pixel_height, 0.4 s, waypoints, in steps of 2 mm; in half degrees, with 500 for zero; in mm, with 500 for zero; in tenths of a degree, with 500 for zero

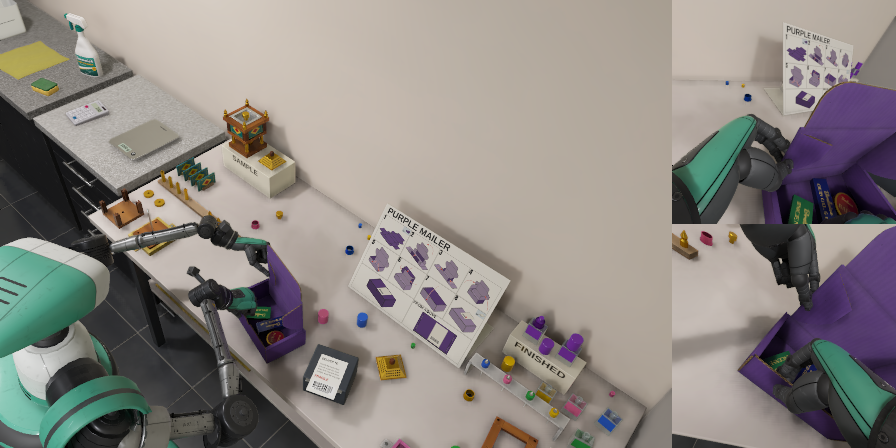R -200 1365 981, 0 100 1, 78 -1 62, 0, tips 17 40 123, 24 52 125, 8 51 124, -10 43 56, -22 41 51. L -129 1299 1083, 46 61 -65, -81 -1 -58, 0, tips 16 -42 122, 23 -55 124, 5 -56 123, -10 -43 56, -22 -42 51. Base. Camera 2267, 4 71 71, 100 -5 0

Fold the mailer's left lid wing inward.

R241313450499500500501t503529485i496485493m497488493r500500500l501499501 L265268485500502500500t500497499i499501500m500502499r500500500l501501501 B500500500
